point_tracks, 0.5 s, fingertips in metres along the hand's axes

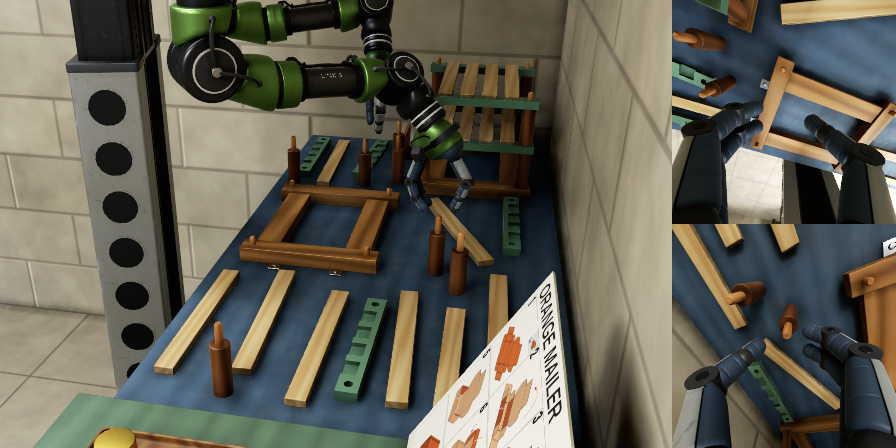R 188 -39 1356, 9 92 38, -88 -11 47, 38, tips 0 -28 145, 12 27 147, -12 27 147. L 88 -221 1608, 0 90 43, 6 43 -90, 43, tips 0 31 146, 12 -30 147, -12 -30 147. Base. Camera 688, 0 -91 -43
0: (436.4, 137.5, 1.310)
1: (454.0, 202.9, 1.343)
2: (423.7, 199.7, 1.370)
3 thumb: (0.000, -0.028, 0.145)
4 index: (0.012, 0.027, 0.147)
5 middle: (-0.012, 0.027, 0.147)
10: (377.3, 64.9, 1.556)
11: (377.8, 124.9, 1.579)
12: (374.6, 116.0, 1.636)
13 thumb: (0.000, 0.031, 0.146)
14 index: (0.012, -0.030, 0.147)
15 middle: (-0.012, -0.030, 0.147)
base: (0.000, 0.000, 0.000)

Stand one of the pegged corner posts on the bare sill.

0: (435.6, 160.0, 1.328)
1: (453.3, 223.9, 1.360)
2: (423.7, 220.4, 1.388)
4 index: (0.012, 0.028, 0.147)
5 middle: (-0.012, 0.028, 0.147)
10: (377.4, 64.9, 1.556)
11: (377.9, 125.0, 1.579)
12: (374.7, 116.0, 1.636)
